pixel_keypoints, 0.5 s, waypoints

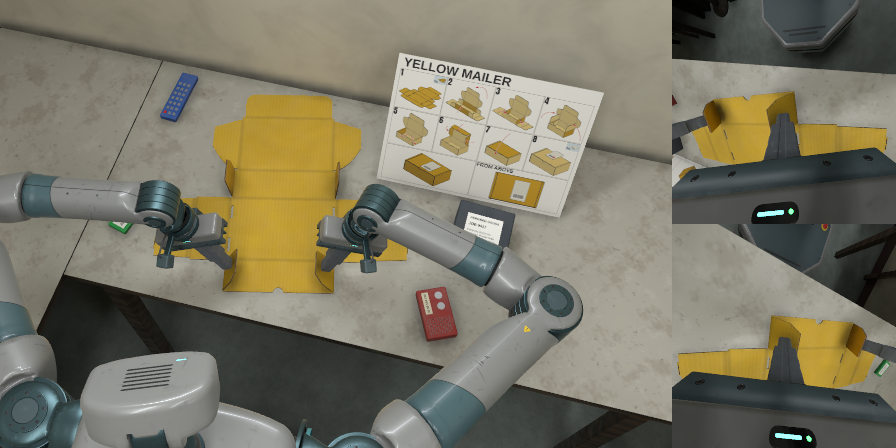R -18 84 1467, -35 43 83, -94 -18 -29, 0. L -231 79 1467, 33 45 83, -94 14 30, 0. Base. Camera 1396, 1 -46 -89

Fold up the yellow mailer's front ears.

R495536524481570522470568521 L380531523403567521411565521 B500500500
